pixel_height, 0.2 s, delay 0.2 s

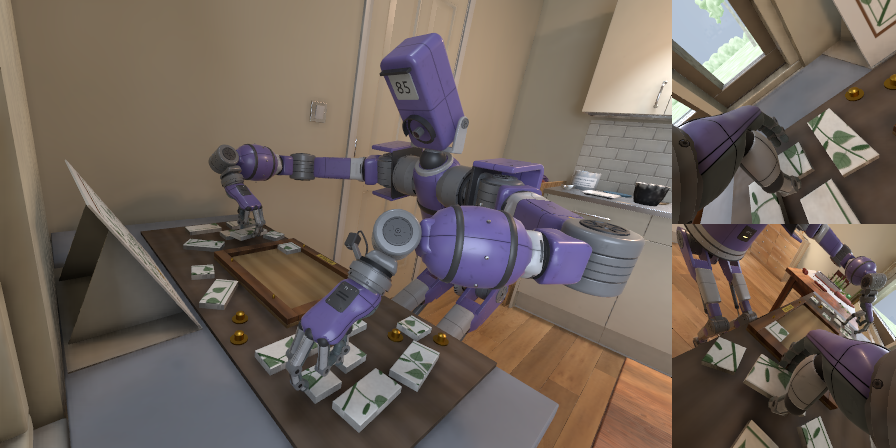R -225 329 906, 0 100 0, 81 0 -58, 45, tips 15 16 124, 24 76 125, 6 76 125, -10 42 57. L 16 340 382, 0 100 0, 75 0 66, 56, tips 15 -11 124, 24 -82 126, 6 -83 125, -10 -40 66. Base. Camera 383, 3 30 95, 99 -11 0

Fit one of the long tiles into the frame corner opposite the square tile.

R250226070499501499485t501511499i499494499m500494499r500500500 L319366043500500500501t500500500i500500500r500500500 B500500500
